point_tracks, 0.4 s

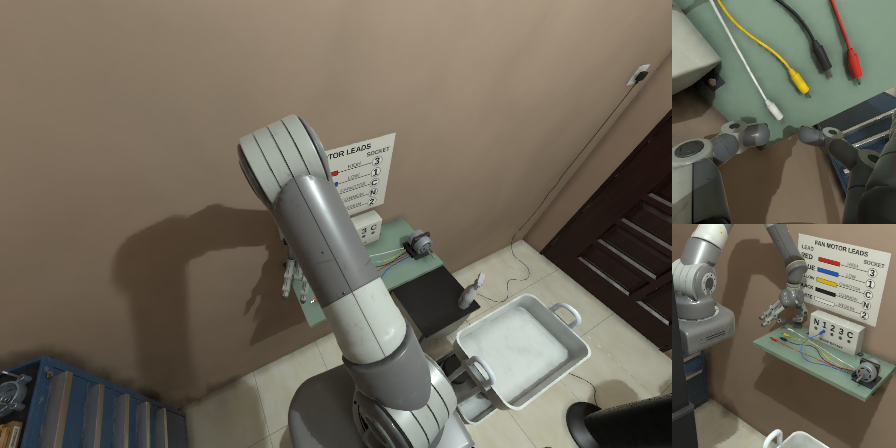R -116 155 954, -11 68 72, -15 71 -69, 31, tips 0 -28 158, 30 124 157, 0 26 160, -30 122 159. Base. Camera 857, 0 -68 -73
0: (302.8, 245.7, 0.868)
1: (303.8, 261.0, 0.972)
2: (300.4, 272.8, 0.937)
3: (0.000, -0.028, 0.158)
4: (0.030, 0.124, 0.157)
5: (0.000, 0.026, 0.160)
6: (-0.030, 0.122, 0.159)
base: (0.000, 0.000, 0.000)

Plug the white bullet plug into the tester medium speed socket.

0: (302.8, 245.8, 0.871)
1: (303.9, 261.2, 0.975)
2: (300.6, 272.8, 0.940)
3: (0.000, -0.028, 0.157)
6: (-0.030, 0.126, 0.156)
